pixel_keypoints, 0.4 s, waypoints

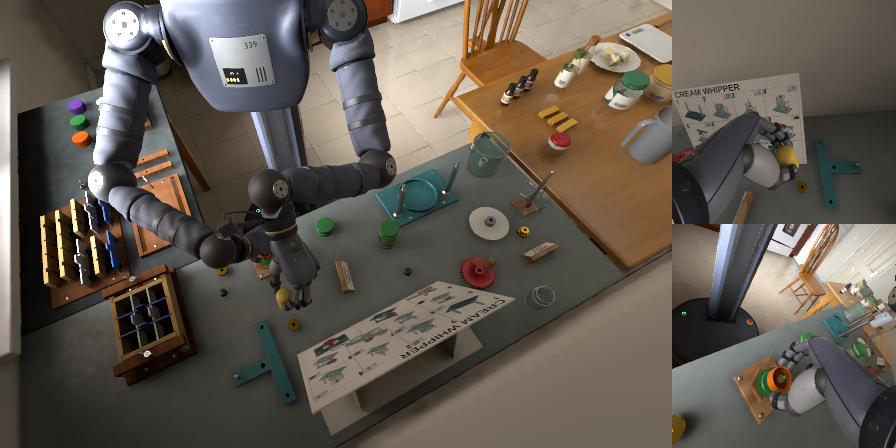R -192 75 938, 4 51 86, 58 -71 40, 41, tips 15 19 124, 23 75 125, 6 75 125, -10 40 66, -21 39 59. L -103 147 687, -26 73 64, -72 -58 37, 24, tips 15 -25 124, 24 -63 126, 6 -65 125, -10 -43 56, -22 -42 51. Base. Camera 1655, -4 -50 -86

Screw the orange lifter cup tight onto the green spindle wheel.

R418507500422552500435527500t500501500i500500500m500500500r500500500l500500500 L459548500443600496453615504t502485496i499507498m500506498r500500500l500500500 B500500500
